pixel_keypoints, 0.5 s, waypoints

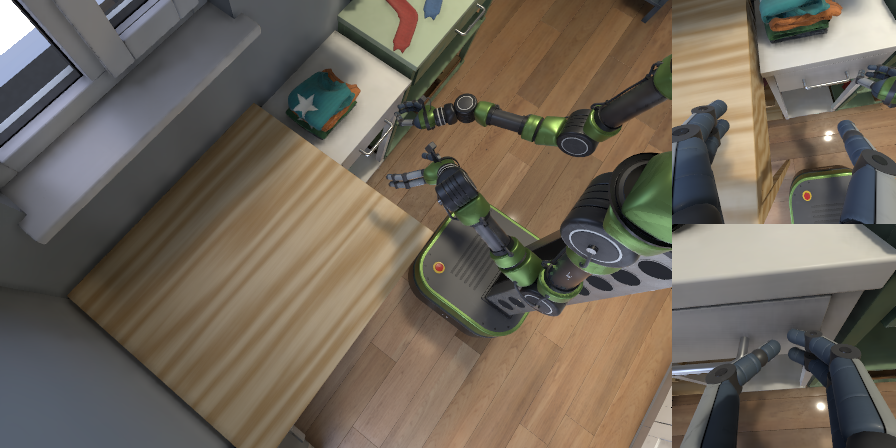R 228 -398 1469, -68 -35 65, 61 -75 24, 7, tips 0 -13 145, 12 12 147, -12 11 147. L 205 -156 1155, -55 -19 81, 75 -55 38, 122, tips 0 70 145, 12 -69 146, -12 -69 146. Base. Camera 1918, 3 -28 -96

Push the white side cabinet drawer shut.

R588340501559336500564325501t500500500i500500500m500500500 L604420500590396501553436499t500500500i500500500m500501500 B500500500
